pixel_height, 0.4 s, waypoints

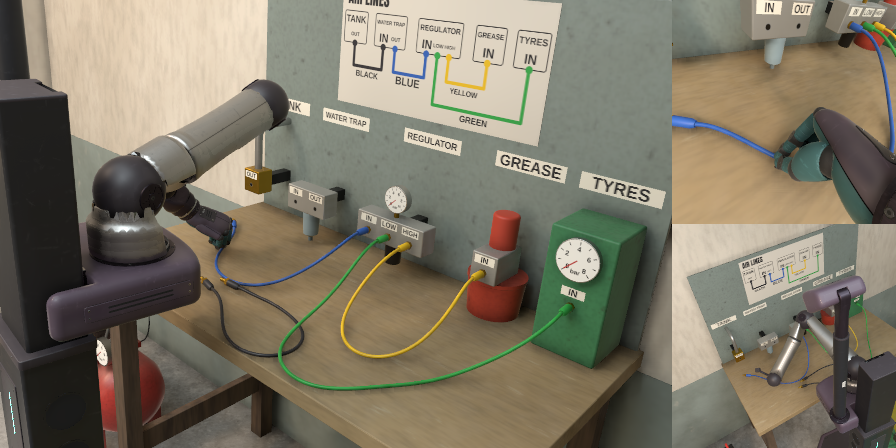R -252 666 1533, 3 90 43, 100 0 -7, 0, tips 13 43 125, 17 50 125, 6 45 63, -10 43 56, -22 42 51. Base. Camera 684, 2 36 93, 100 -6 0

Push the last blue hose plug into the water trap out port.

R219244016499500500500t505524490i504476488m500500500r500500500l500500499 B500500500
